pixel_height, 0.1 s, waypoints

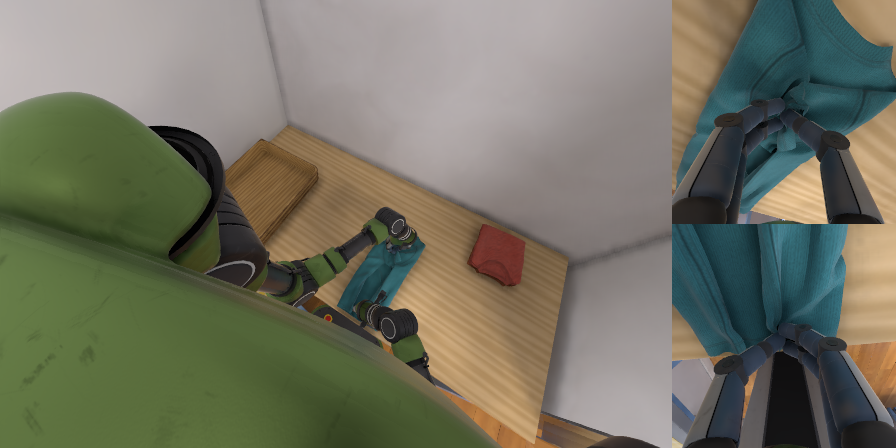R 101 865 72, 0 100 -1, 83 0 -55, 0, tips 0 -7 145, 12 3 147, -12 5 147. L 239 855 325, 0 100 -1, 100 0 -8, 0, tips 0 4 146, 12 -7 147, -12 -7 146. Base. Camera 892, 0 89 45, 100 0 0

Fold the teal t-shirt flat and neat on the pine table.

R363315025500499499500t500524487i500481490m500482491 L394248033500499500500t500476485i500519491m500518491 B500500500
